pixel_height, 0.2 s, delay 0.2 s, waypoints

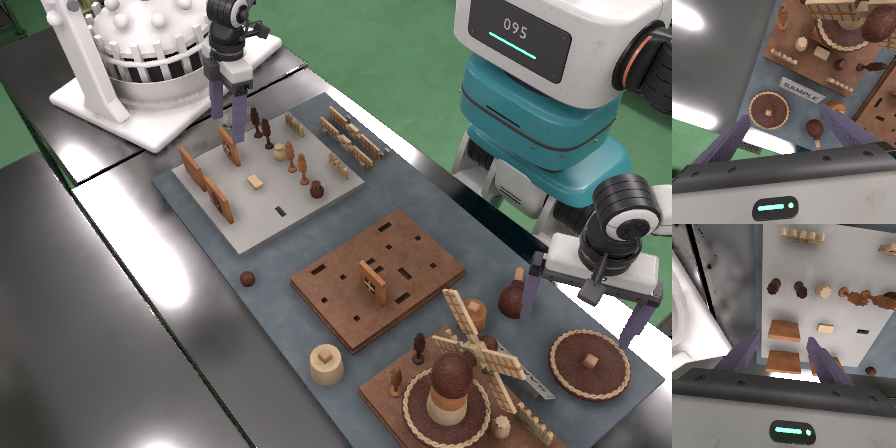R -284 877 1022, -17 98 -12, 56 0 -83, 86. L 300 816 475, 1 100 0, -93 1 36, 128. Base. Camera 997, -5 77 64, 100 6 0

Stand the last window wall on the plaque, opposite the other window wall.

R227137087 L573324180500501500500 B500500500
